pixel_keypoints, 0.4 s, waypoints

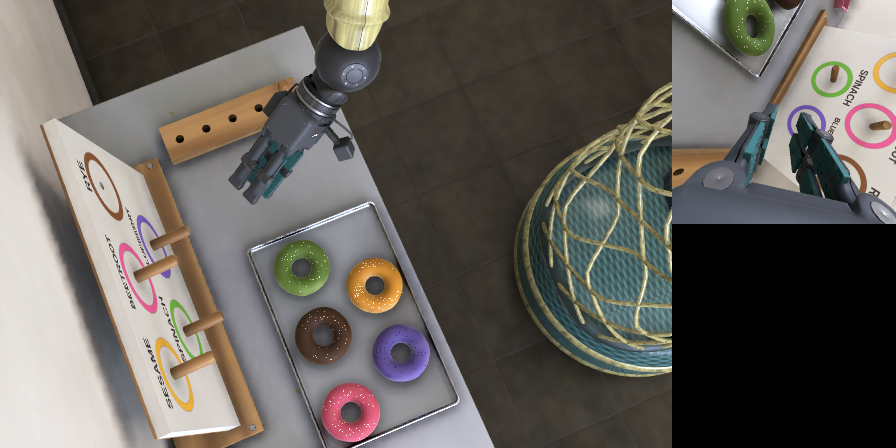R -115 -62 1335, -57 67 47, -45 23 -86, 28. Camera 1428, 0 -25 -97

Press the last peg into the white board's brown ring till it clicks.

R469284486440378492413372499
